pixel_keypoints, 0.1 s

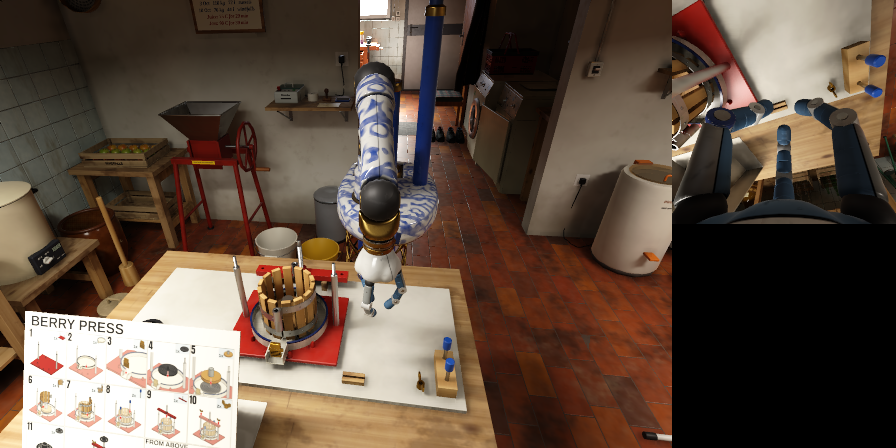R 88 169 797, 4 84 54, 51 45 -74, 29, tips 0 -23 147, 20 11 147, -20 12 147. Base. Camera 1545, -3 -86 -52

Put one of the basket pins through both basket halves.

R569557494559614493573636491t500500500i500500500m500500501 B500500500
